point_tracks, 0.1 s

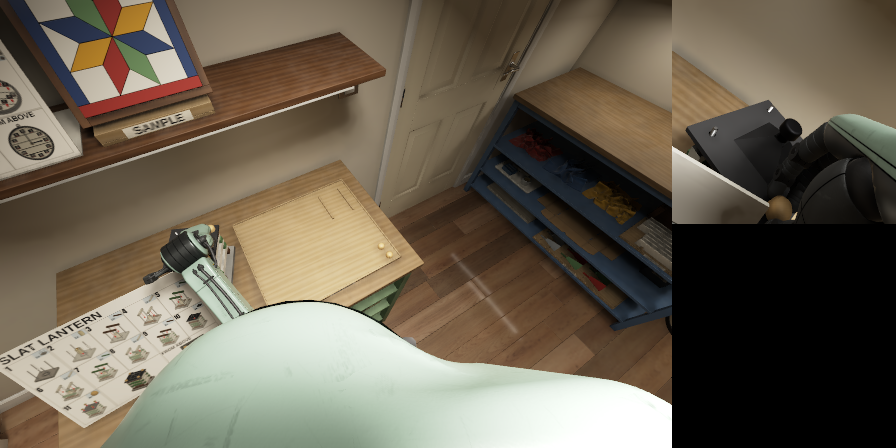R -386 101 829, 0 55 83, -45 -74 49, 17, tips 19 38 148, 32 75 150, 8 73 149, -13 51 67. Base. Camera 936, 0 -55 -83
0: (186.4, 236.6, 0.728)
1: (205.8, 262.3, 0.819)
2: (203.0, 252.3, 0.838)
3: (0.019, 0.038, 0.148)
4: (0.032, 0.075, 0.150)
5: (0.008, 0.073, 0.149)
6: (-0.013, 0.051, 0.067)
base: (0.000, 0.000, 0.000)

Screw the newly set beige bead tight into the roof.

0: (186.4, 236.5, 0.728)
1: (206.6, 262.1, 0.820)
2: (202.1, 252.4, 0.837)
4: (0.031, 0.075, 0.150)
